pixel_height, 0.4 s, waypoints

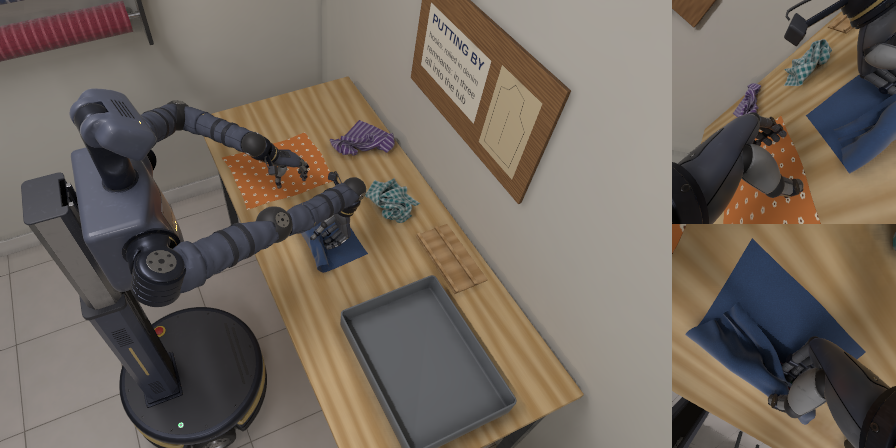R -39 1377 997, -74 51 -44, 44 86 26, 20, tips 15 17 125, 22 52 126, 3 52 128, -12 58 121, -28 49 109. L -133 1314 1190, 0 100 0, -90 0 -44, 70, tips 15 -4 125, 21 -89 125, 4 -89 125, -12 -89 122, -28 -92 108. Base. Camera 1414, 1 79 61, 100 -1 0

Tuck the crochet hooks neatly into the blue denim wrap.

R318238037500500500485t500513498i499494498m501494497r500499500l500500500 L290180100500500500499t500500500i500500500m500499500r500500500l500500501 B500500500
